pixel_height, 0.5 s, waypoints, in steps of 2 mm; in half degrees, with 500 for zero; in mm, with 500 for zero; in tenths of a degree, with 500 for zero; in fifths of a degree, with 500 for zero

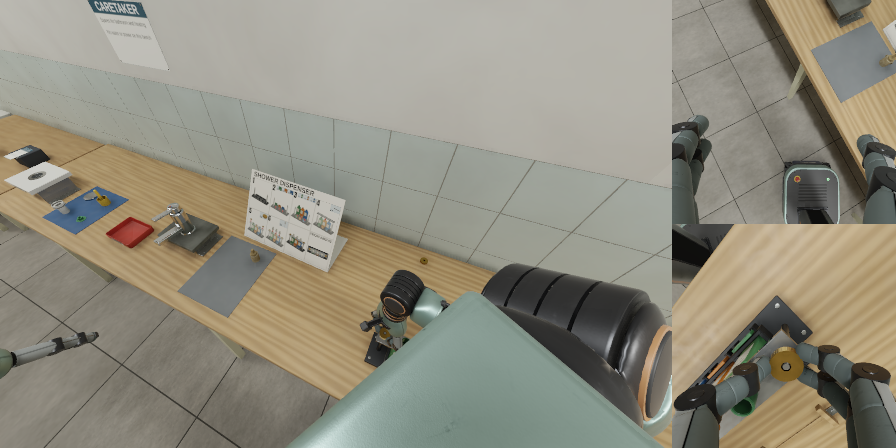R 136 705 246, 0 100 0, -40 0 92, 20, tips 0 -19 145, 12 18 146, -12 18 146. L -505 470 113, -20 91 37, 82 -5 56, 126, tips 0 75 145, 12 -74 147, -12 -74 147. Base. Head -35 47. Camera 1677, 0 73 68, 100 0 0

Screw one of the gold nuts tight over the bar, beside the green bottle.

R384332486500631500485t500520491i500486495m500485494 L035364603 B500500500
